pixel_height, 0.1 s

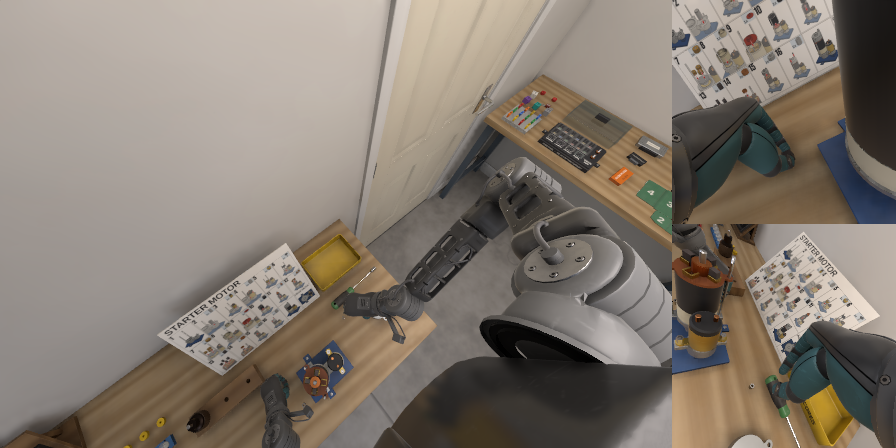R 61 854 98, 0 100 0, -99 0 14, 6, tips 15 31 125, 16 62 126, 6 44 74, -10 41 66. L -173 1004 -105, 10 99 9, 66 0 -75, 0, tips 15 -36 124, 16 -56 125, 6 -44 69, -10 -40 61. Base. Camera 1025, 0 90 43, 100 0 0

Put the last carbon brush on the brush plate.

R354312172500500500499t500500500i500500500m500500500r500500499 L283382023t501489497i502510496m500500498r500500498 B500500500
